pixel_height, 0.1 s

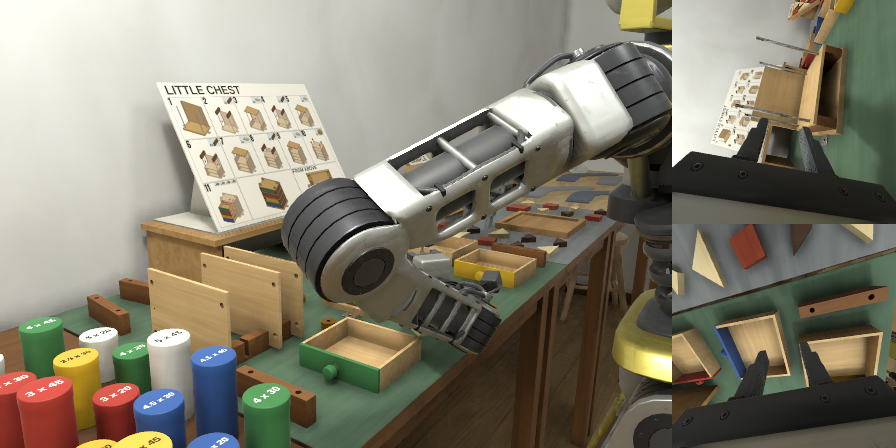R 321 288 1237, -13 99 5, 78 13 -61, 44. L 99 280 838, -32 0 95, 0 100 0, 44. Base. Camera 383, 0 23 97, 100 0 0

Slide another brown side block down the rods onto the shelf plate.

R484221088492538487500 L398271104 B500500500
